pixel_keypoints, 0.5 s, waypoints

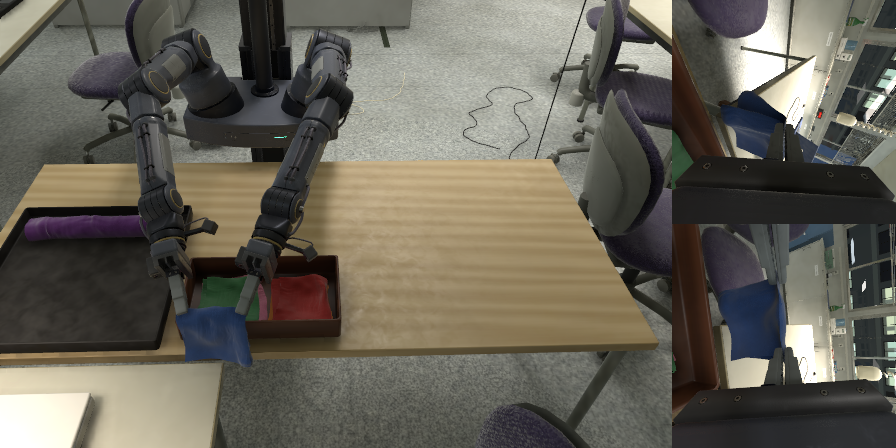R -288 158 980, 30 88 -38, 1 -40 -92, 3. L -174 158 982, -29 88 -39, 2 -40 -92, 2. Base. Camera 927, 1 -74 -67

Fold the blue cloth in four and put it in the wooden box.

R340528531355613548353612553 L430527532410611554412613549 B500500500
